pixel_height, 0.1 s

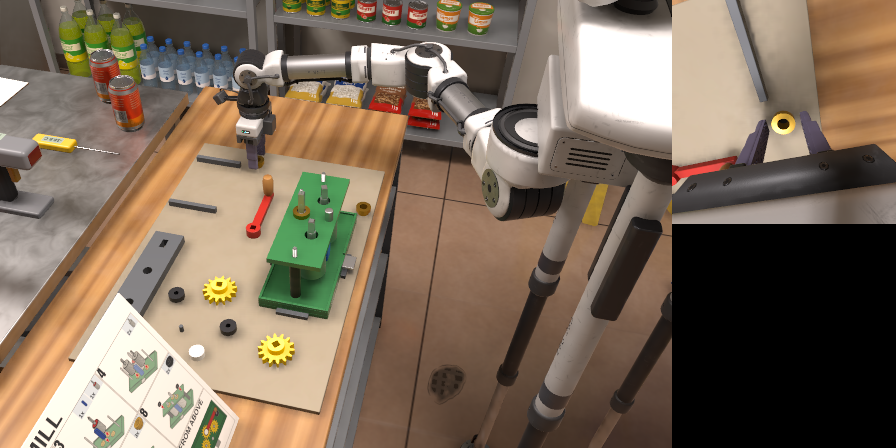R -156 904 1190, 0 100 0, 22 0 98, 44. Base. Camera 938, 2 68 73, 100 -3 0

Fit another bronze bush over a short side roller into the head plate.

R256157031500500500500
